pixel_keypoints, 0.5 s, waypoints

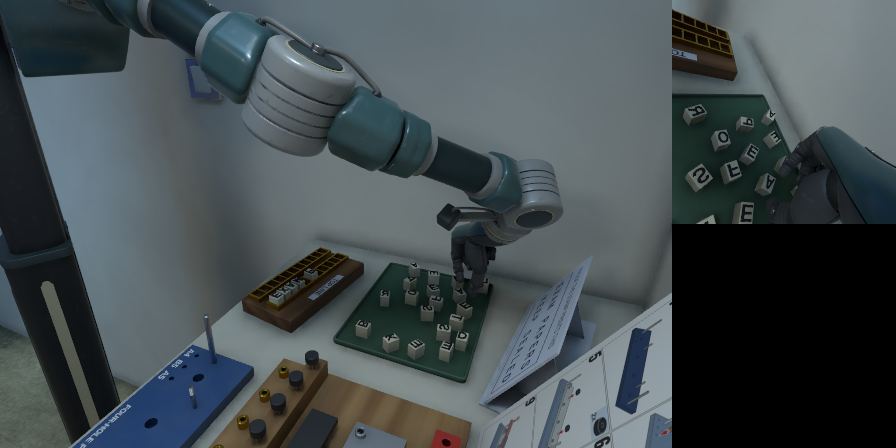R 220 98 725, 4 90 43, -20 -41 89, 14, tips 15 26 124, 15 68 126, 6 43 74, -10 40 66, -21 39 59. Base. Camera 439, -2 -91 -41

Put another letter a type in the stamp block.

R630504516627605519620591512t500501501i500497500m500500500r500500499l500500500 B500500500
